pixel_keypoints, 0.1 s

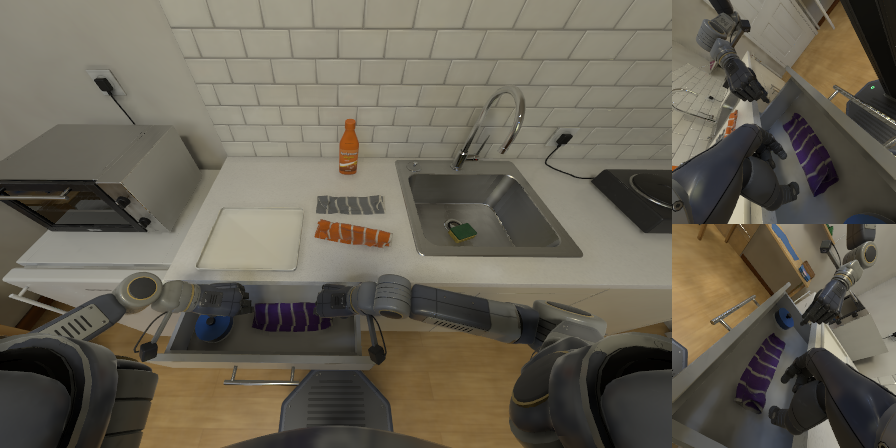R -12 235 609, -3 41 91, -100 -3 -2, 22, tips 15 21 125, 15 72 125, 6 43 74, -10 40 66, -22 39 60. L -260 231 606, 4 42 91, -100 2 4, 22, tips 15 -21 125, 15 -73 125, 6 -44 74, -10 -40 66, -21 -39 60. Base. Head 0 52. Camera 1540, 0 -62 -78

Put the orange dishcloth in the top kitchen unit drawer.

R498610445503619453491619454t500500499i500500500m500500500r499500500l500500500 L381606444398615453411615453t500500500i500500500m500500500r500500500l500499500 B500500500
